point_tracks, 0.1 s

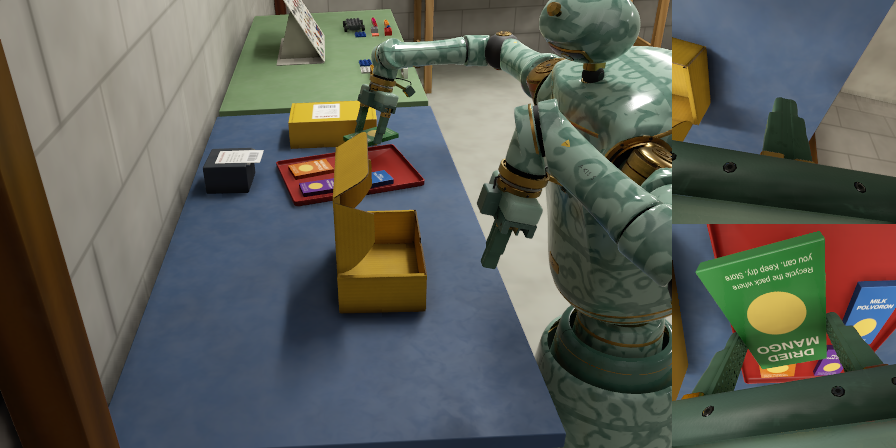R 86 -240 1796, -24 92 32, 53 40 -74, 77. L 231 52 1009, -22 85 48, 2 49 -87, 0. Base. Camera 768, -5 -87 -50
0: (379.3, 89.0, 1.758)
1: (357.3, 127.6, 1.832)
2: (378.0, 138.6, 1.760)
10: (516.8, 187.5, 0.952)
11: (490.7, 261.4, 1.000)
12: (487.8, 254.3, 1.017)
base: (0.000, 0.000, 0.000)

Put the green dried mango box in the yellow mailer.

0: (381.9, 77.1, 1.728)
1: (359.7, 116.9, 1.803)
2: (380.1, 127.6, 1.731)
10: (516.8, 187.6, 0.951)
11: (490.8, 261.5, 1.000)
12: (487.8, 254.4, 1.017)
